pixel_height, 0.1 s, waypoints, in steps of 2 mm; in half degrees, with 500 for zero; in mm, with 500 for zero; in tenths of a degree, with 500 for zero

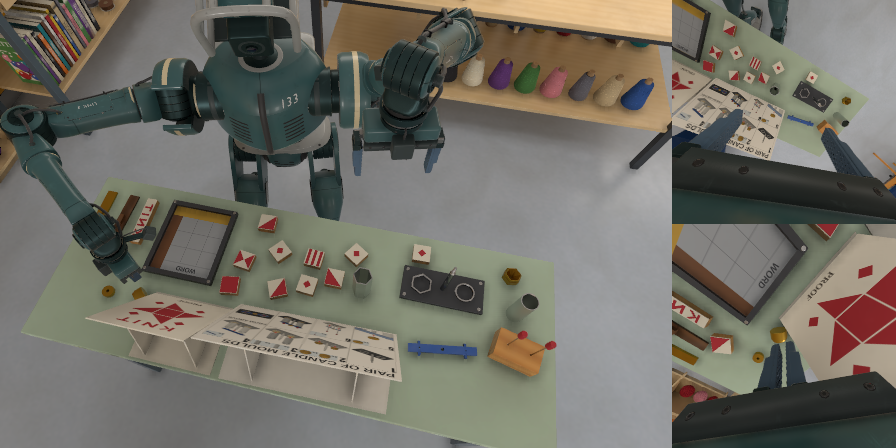R -498 954 369, -5 100 -5, 67 -1 -74, 8. L 91 596 426, 0 100 0, 100 0 4, 110. Base. Camera 1890, -1 88 47, 100 1 0

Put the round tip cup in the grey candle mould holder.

R111275458521505473548 L391165647500500500500 B499501500
